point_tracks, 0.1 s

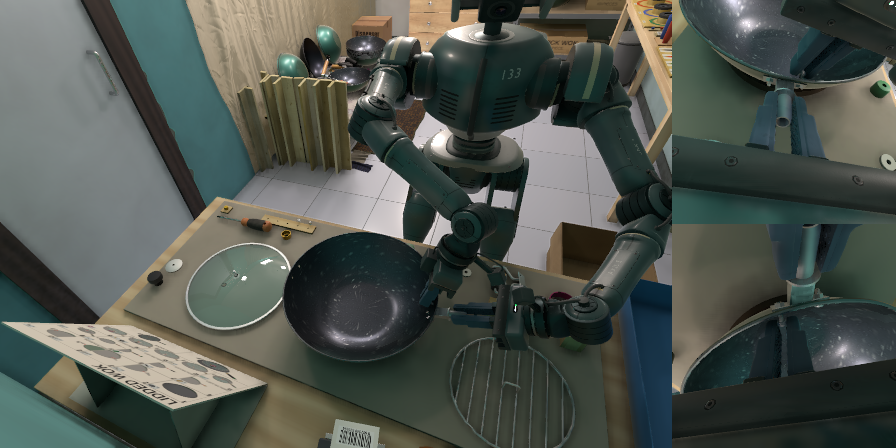R 188 153 748, -24 74 62, -29 56 -78, 8. L 244 178 709, -78 11 61, 39 -67 63, 14. Base. Camera 748, -10 -71 -69
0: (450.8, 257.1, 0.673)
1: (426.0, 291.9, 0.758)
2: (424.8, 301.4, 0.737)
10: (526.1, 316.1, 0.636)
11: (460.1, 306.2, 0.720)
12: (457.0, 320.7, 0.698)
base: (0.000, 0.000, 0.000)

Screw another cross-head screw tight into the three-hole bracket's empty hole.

0: (452.7, 258.4, 0.673)
1: (428.0, 293.5, 0.758)
2: (426.9, 302.3, 0.738)
10: (524.7, 316.1, 0.637)
11: (458.4, 308.9, 0.716)
12: (456.5, 317.3, 0.704)
